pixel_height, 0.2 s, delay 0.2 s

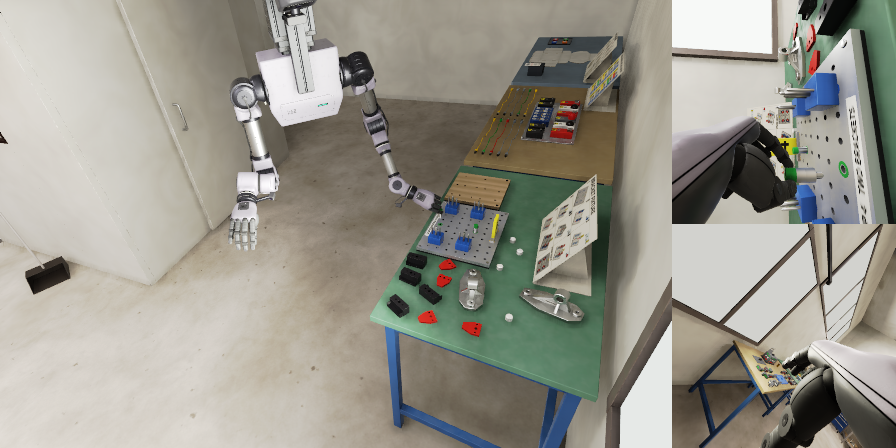R -368 747 943, -6 84 -54, 14 -53 -84, 96, tips 15 -12 123, 26 105 124, 5 106 125, -16 106 122, -40 102 103. L 333 1066 1453, 77 61 20, -37 17 91, 4, tips 14 -33 124, 22 -59 125, 5 -45 63, -12 -43 56, -28 -40 51. Base. Camera 1152, -8 60 80, 99 13 0

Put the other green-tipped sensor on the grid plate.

R251243405500500500500 L439212069501499495496t504480493i498518493m500500501r500500500l500500500 B500500500
